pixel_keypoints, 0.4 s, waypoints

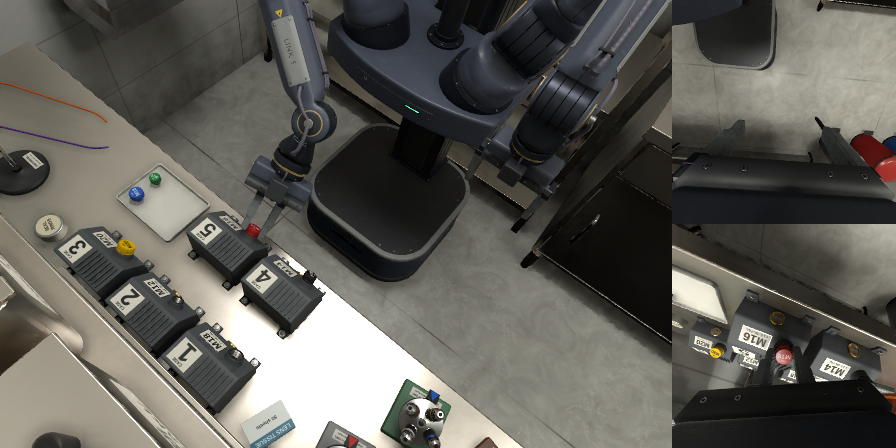R -150 5 864, -51 80 32, 86 47 20, 24. L 293 -57 837, -8 49 87, 76 59 -26, 110. Camera 840, 8 -49 -87

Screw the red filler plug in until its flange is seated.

R449422500416498513420508487 L690389500692482500631421500
